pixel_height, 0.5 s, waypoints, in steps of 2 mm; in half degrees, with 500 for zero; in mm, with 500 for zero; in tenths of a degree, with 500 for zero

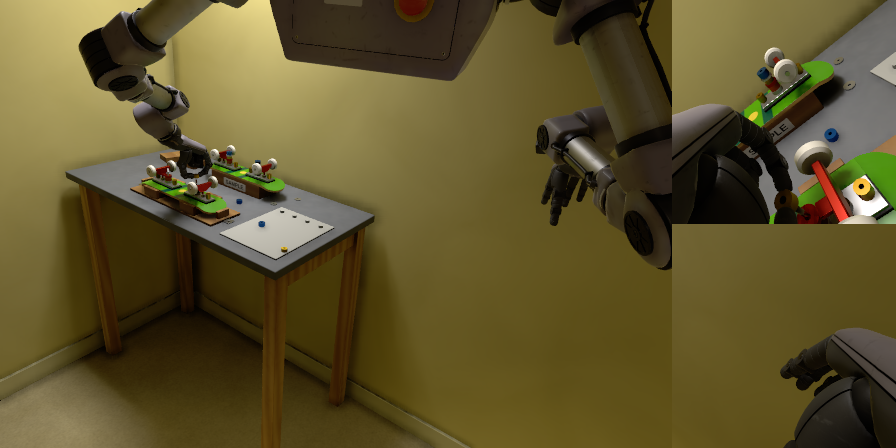R 484 342 879, 0 100 0, 33 0 94, 96, tips 15 -12 123, 26 105 124, 5 106 125, -16 106 122, -40 102 103. L -364 473 1244, 3 100 5, -58 5 -81, 4, tips 15 -32 108, 22 -57 109, 5 -45 63, -12 -43 56, -28 -40 51. Base. Camera 1348, 4 43 90, 100 -8 0

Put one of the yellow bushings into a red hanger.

R551209503t500500500 L195178436500500500496t502498500i500502499m500501503r500502503l500501502 B500500500
